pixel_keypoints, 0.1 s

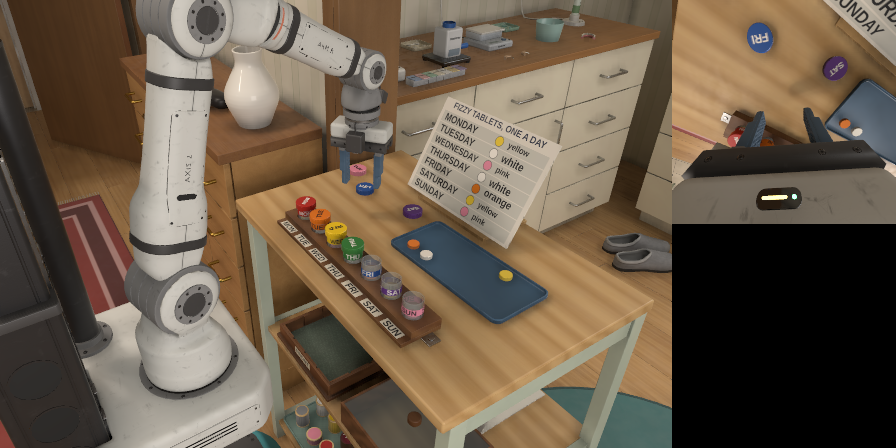R 51 -90 1125, 2 84 54, 93 19 -32, 55. Base. Camera 627, -2 -84 -54

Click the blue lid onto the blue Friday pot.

R526346546510421544543430545 B500500500
